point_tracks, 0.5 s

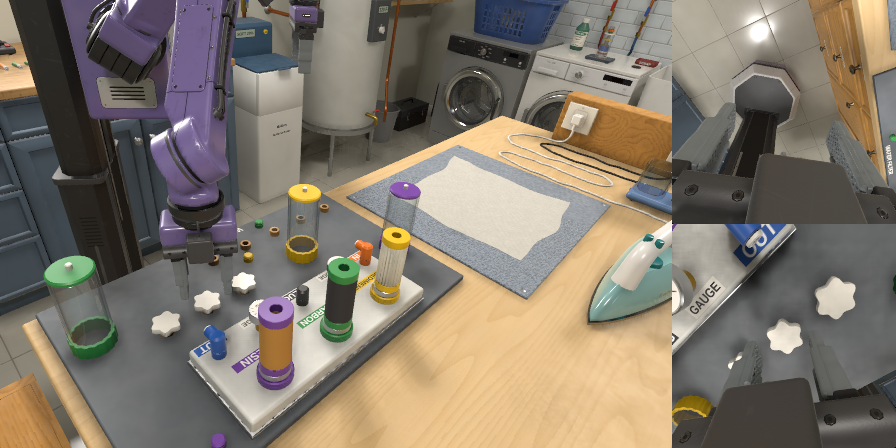R -192 90 632, -9 82 56, -96 8 -26, 49. L -83 -383 1013, -9 82 56, 22 57 -79, 94. Base. Camera 509, 8 -82 -56
0: (197.4, 216.5, 0.564)
1: (229.1, 281.4, 0.641)
2: (180.2, 286.9, 0.623)
10: (302.1, 4.4, 0.945)
11: (304.0, 67.5, 0.967)
12: (296.4, 54.6, 1.058)
base: (0.000, 0.000, 0.000)

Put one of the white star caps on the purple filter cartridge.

0: (197.6, 223.4, 0.571)
1: (229.1, 286.9, 0.647)
2: (180.8, 292.5, 0.629)
10: (302.0, 4.4, 0.945)
11: (303.8, 67.4, 0.967)
12: (296.3, 54.6, 1.058)
